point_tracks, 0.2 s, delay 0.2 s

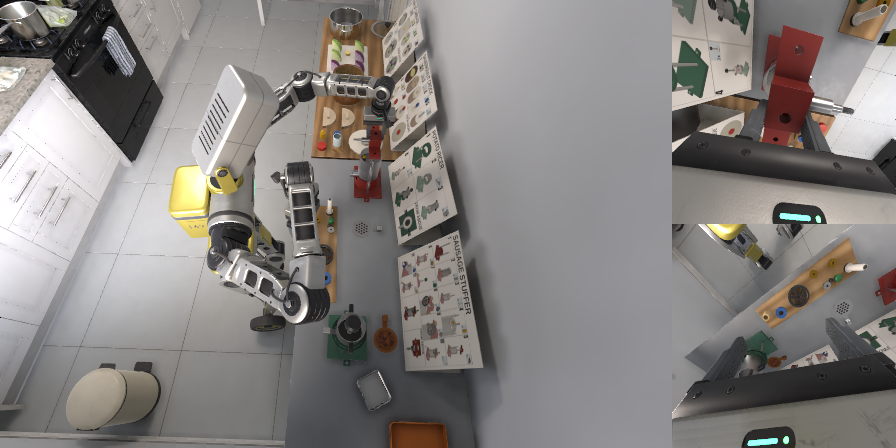R -93 -15 895, -3 47 88, 40 -80 45, 110. L 152 -342 1178, -3 48 88, -100 -4 -1, 44. Base. Camera 1161, 3 -48 -88
0: (300.8, 195.2, 0.789)
1: (293.3, 235.9, 0.866)
2: (313.0, 200.9, 0.924)
10: (379.0, 109.7, 1.073)
11: (366.0, 134.4, 1.178)
12: (382.4, 135.1, 1.178)
base: (0.000, 0.000, 0.000)

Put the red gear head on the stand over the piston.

0: (300.5, 195.3, 0.789)
1: (293.0, 236.1, 0.866)
2: (312.8, 201.0, 0.924)
10: (377.5, 115.6, 1.095)
11: (366.1, 139.4, 1.200)
12: (379.7, 140.0, 1.200)
